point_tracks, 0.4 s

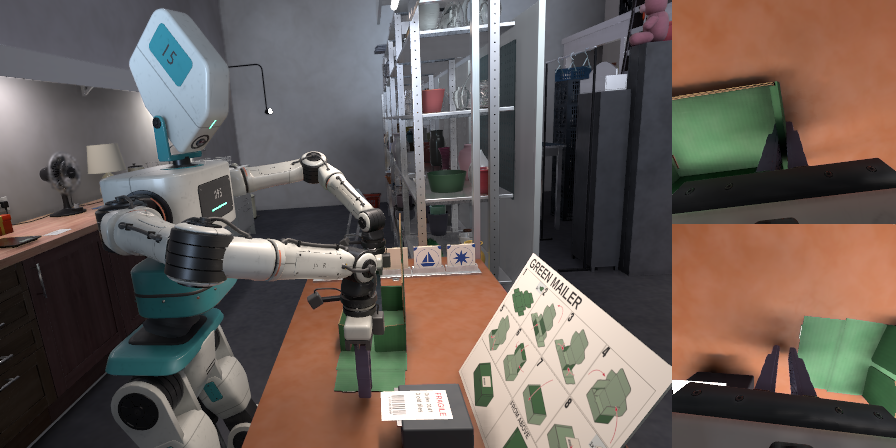R 59 326 865, 8 97 23, 14 -24 96, 18. L 123 241 1268, 9 97 23, 14 -24 96, 9. Base. Camera 552, -8 -97 -23
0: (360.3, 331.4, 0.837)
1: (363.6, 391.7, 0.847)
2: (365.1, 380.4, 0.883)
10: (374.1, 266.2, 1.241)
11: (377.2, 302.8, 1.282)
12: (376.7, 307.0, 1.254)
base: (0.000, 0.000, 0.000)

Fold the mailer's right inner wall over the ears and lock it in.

0: (361.7, 337.9, 0.842)
1: (364.9, 397.8, 0.852)
2: (366.3, 386.3, 0.888)
10: (374.4, 267.5, 1.243)
11: (377.1, 304.6, 1.280)
12: (376.8, 307.5, 1.261)
